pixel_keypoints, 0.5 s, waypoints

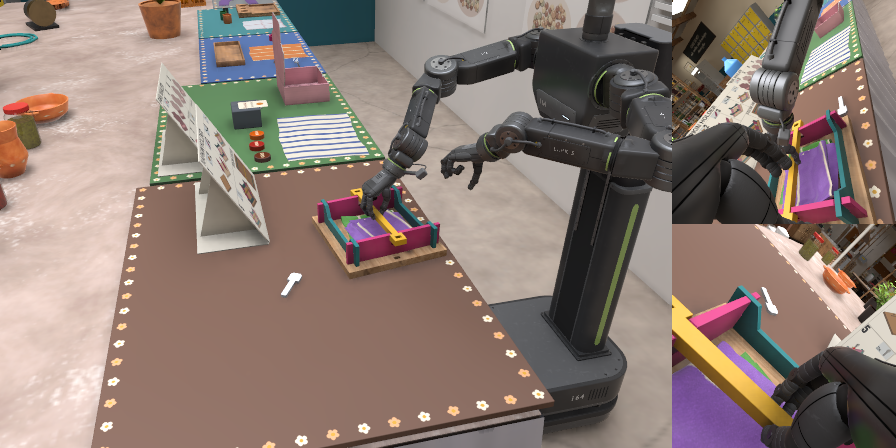R 105 -27 1521, -1 86 51, -92 20 -34, 11, tips 13 25 104, 20 49 106, 5 48 105, -8 36 47, -18 35 43. L 292 -106 1354, -11 78 62, 73 49 -48, 50, tips 13 -8 104, 20 -70 105, 5 -71 105, -8 -33 56, -18 -33 50. Base. Camera 851, -2 -85 -52

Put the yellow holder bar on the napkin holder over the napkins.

R540429506542490503535491506t500514496i499493498m500492496r500500500l500500500 L635366500635443499609421502t500501500i500500500m500500500r500500500l501500499 B500500500
